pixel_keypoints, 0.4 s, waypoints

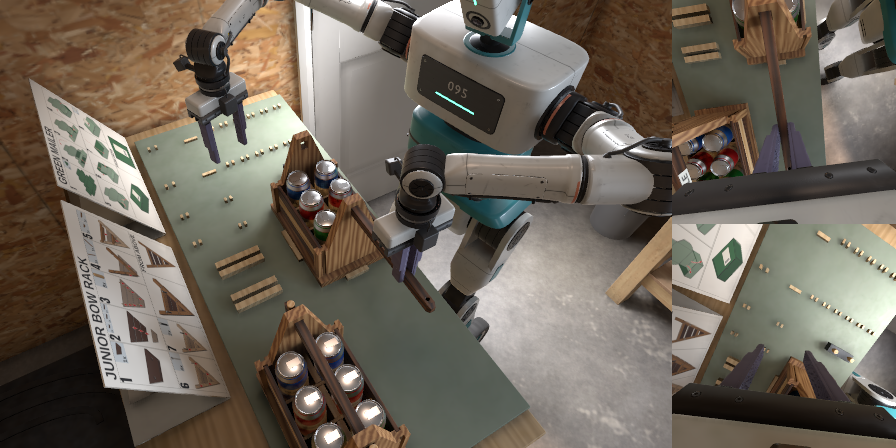R -252 -179 1117, -1 62 78, 65 -59 48, 73. L 126 87 878, 0 63 78, 87 -39 31, 15. Base. Camera 967, 0 -62 -78

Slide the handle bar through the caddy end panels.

R383323500 L548464552548522544539529549 B500500500
